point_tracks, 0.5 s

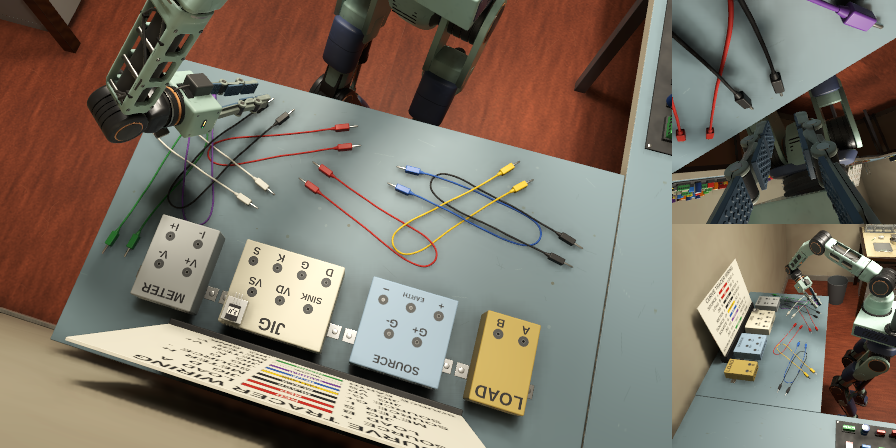R -155 -241 1021, 60 -28 75, -63 -74 23, 26. Base. Camera 1772, -1 -30 -95
0: (201.5, 100.7, 0.931)
1: (259.4, 102.2, 1.015)
2: (244.5, 85.2, 1.026)
base: (0.000, 0.000, 0.000)

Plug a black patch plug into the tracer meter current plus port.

0: (205.7, 113.2, 0.981)
1: (260.8, 114.7, 1.066)
2: (247.0, 98.2, 1.077)
